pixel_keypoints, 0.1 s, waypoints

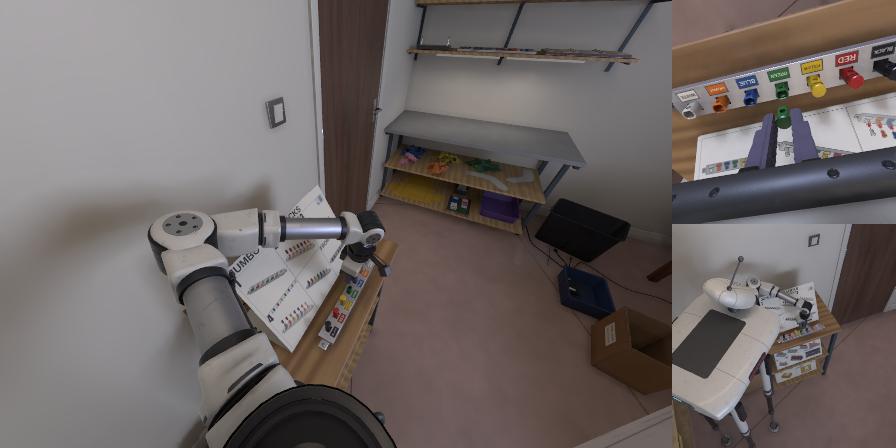R 43 162 697, -15 68 71, -47 58 -66, 17. Base. Camera 681, 0 -75 -66

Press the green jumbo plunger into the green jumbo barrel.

R521551520514580510512588526 B500500500
